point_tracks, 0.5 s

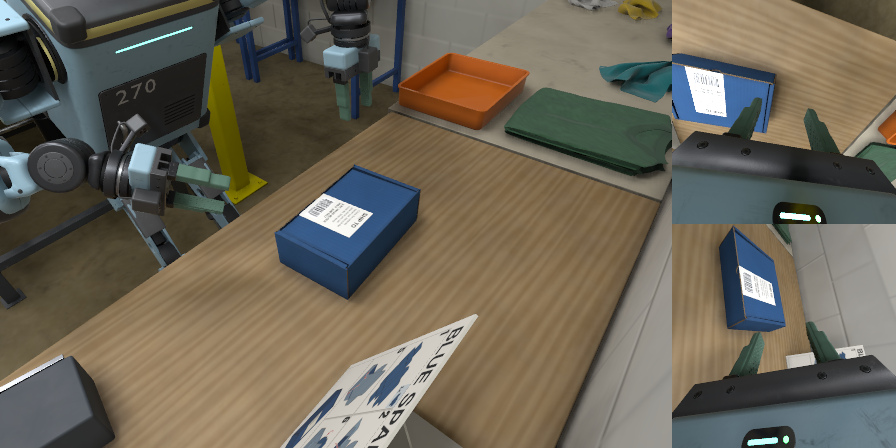R -179 -44 651, 94 18 30, 35 -47 -81, 59. L 39 -230 832, 9 76 64, 61 -55 57, 60. Base. Camera 595, -4 -74 -68
0: (132.9, 177.3, 0.615)
1: (214.5, 207.3, 0.683)
2: (221.0, 179.6, 0.619)
10: (350.8, 41.6, 0.755)
11: (366.6, 97.4, 0.855)
12: (342.8, 113.6, 0.810)
base: (0.000, 0.000, 0.000)

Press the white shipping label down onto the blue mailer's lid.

0: (132.7, 177.7, 0.615)
1: (214.5, 207.5, 0.683)
2: (221.0, 179.9, 0.618)
10: (351.5, 40.6, 0.757)
11: (367.0, 96.1, 0.857)
12: (343.3, 112.4, 0.812)
